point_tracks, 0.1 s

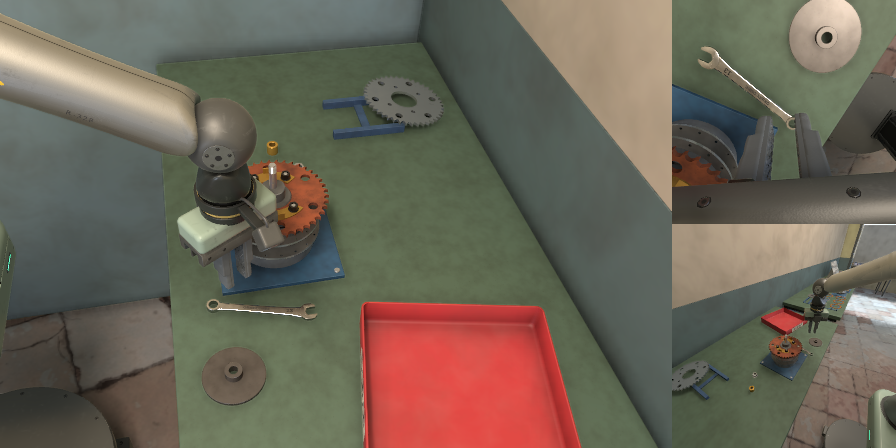R -130 62 827, -4 69 72, -73 47 -49, 17. Camera 777, 4 -69 -73
0: (226.4, 205.1, 0.740)
1: (245.4, 263.9, 0.836)
2: (222.4, 278.5, 0.818)

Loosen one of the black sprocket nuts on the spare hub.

0: (230.3, 151.4, 0.748)
1: (250.7, 217.9, 0.841)
2: (224.1, 226.6, 0.828)
